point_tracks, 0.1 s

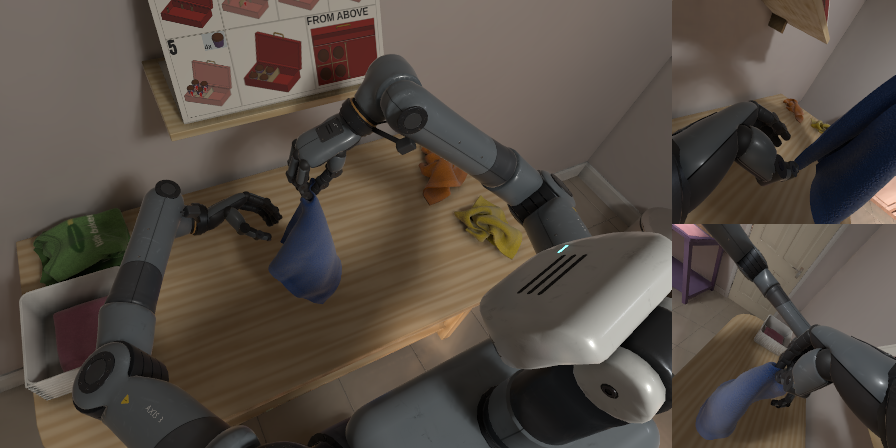R -39 -63 781, -17 60 78, -93 17 -33, 0, tips 19 45 121, 25 59 124, 6 56 123, -13 53 121. L -142 4 959, 82 50 27, -27 77 -58, 34, tips 17 -21 123, 26 -72 125, 6 -72 125, -15 -73 121. Base. Camera 1757, 10 -58 -81
0: (322.9, 135.3, 0.687)
1: (318.0, 186.3, 0.784)
2: (307.2, 188.0, 0.777)
3: (0.019, 0.045, 0.121)
4: (0.025, 0.059, 0.124)
5: (0.006, 0.056, 0.123)
6: (-0.013, 0.053, 0.121)
10: (218.6, 196.1, 0.926)
11: (264.0, 234.9, 0.943)
12: (273.1, 215.3, 0.975)
13: (0.017, -0.021, 0.123)
14: (0.026, -0.072, 0.125)
15: (0.006, -0.072, 0.125)
16: (-0.015, -0.073, 0.121)
base: (0.000, 0.000, 0.000)

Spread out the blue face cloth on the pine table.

0: (322.8, 135.4, 0.686)
1: (318.0, 186.4, 0.783)
2: (307.1, 188.1, 0.777)
3: (0.021, 0.071, 0.106)
4: (0.023, 0.038, 0.115)
5: (0.006, 0.048, 0.119)
10: (219.7, 196.8, 0.926)
11: (265.1, 235.5, 0.943)
12: (274.2, 215.9, 0.974)
13: (0.017, -0.022, 0.123)
16: (-0.015, -0.072, 0.121)
